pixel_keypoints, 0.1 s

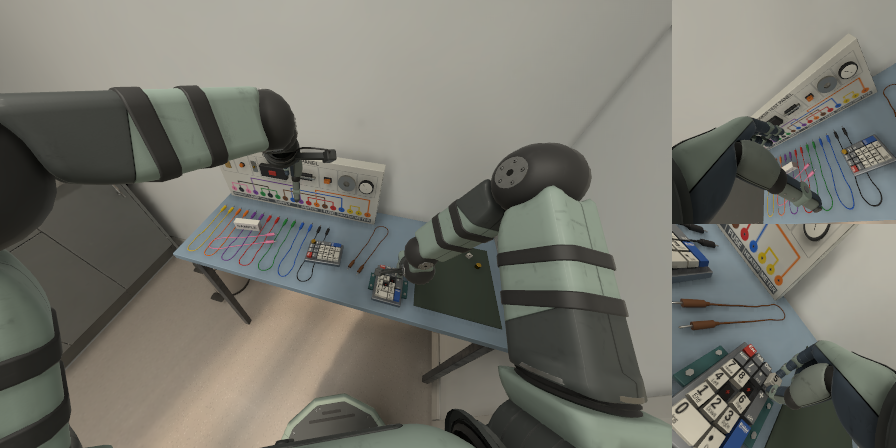R 200 151 709, -1 68 74, 26 -71 66, 5, tips 13 27 105, 13 52 106, 6 37 58, -8 35 51. L -93 -94 529, 0 68 73, 13 73 -68, 81, tips 13 10 103, 18 -89 104, 3 -89 105, -11 -90 102. Base. Camera 684, 0 -68 -73

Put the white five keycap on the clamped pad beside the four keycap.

R561546483552582490553576481t501505499i501495499m500500500r500500500 L452366500460460500460421500 B500500500
